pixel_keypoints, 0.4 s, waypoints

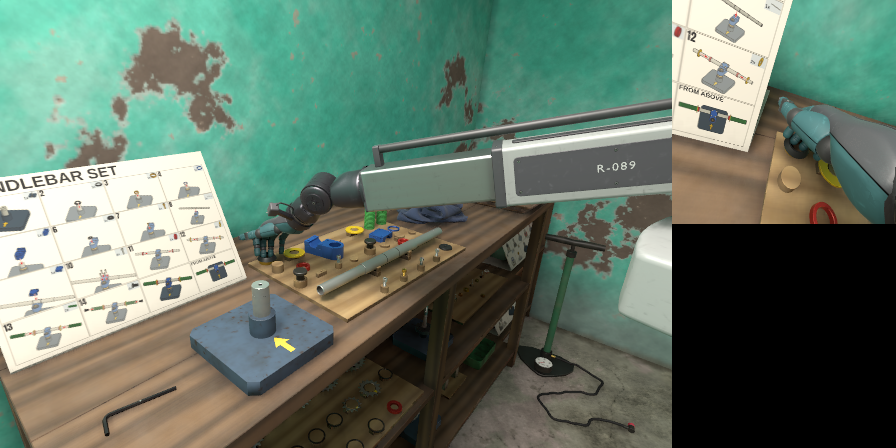R -163 87 901, -30 93 19, -55 -33 77, 0, tips 60 98 79, 23 77 108, 4 80 114, -12 77 109, -31 67 95. Base. Camera 433, 2 -93 -36

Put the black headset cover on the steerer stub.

R440474533429551502426548504t497501500i500497499m501495499r499495499l501497499
